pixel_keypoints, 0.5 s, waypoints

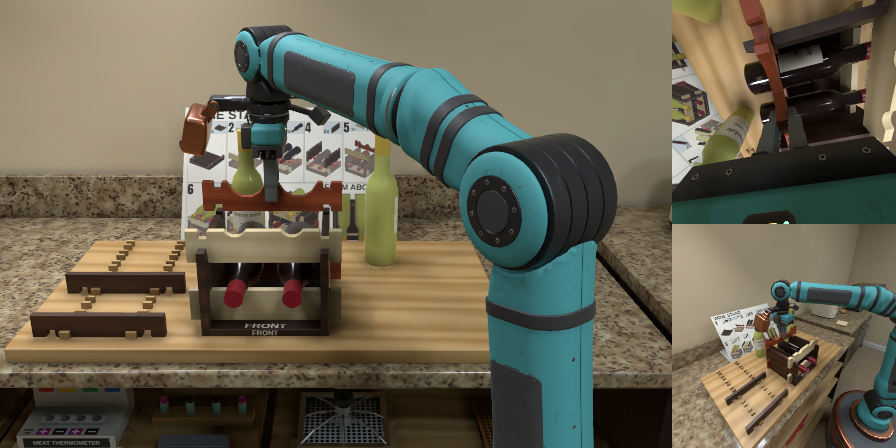R -106 -53 1154, 0 93 36, 0 36 -93, 12. Camera 1450, 0 -93 -36

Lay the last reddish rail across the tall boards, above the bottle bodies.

R433358505435460500435466509
